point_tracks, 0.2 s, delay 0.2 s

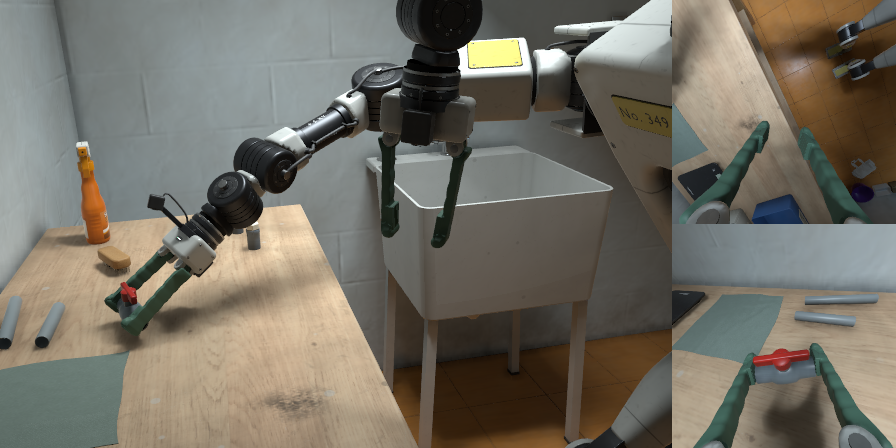R -332 139 983, -66 72 -22, -55 -26 79, 80. L 97 5 758, -5 92 39, 91 20 -35, 46. Camera 483, -4 -94 -33
0: (179.2, 255.7, 1.010)
1: (134.1, 323.3, 0.944)
2: (116.0, 299.6, 1.023)
10: (424.5, 130.5, 0.711)
11: (440.9, 232.3, 0.746)
12: (388.8, 221.6, 0.769)

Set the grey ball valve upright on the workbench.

0: (210.5, 249.1, 0.982)
1: (178.0, 320.9, 0.913)
2: (147.6, 302.6, 0.974)
10: (364.2, 156.1, 0.734)
11: (378.9, 249.9, 0.782)
12: (327.1, 242.3, 0.787)
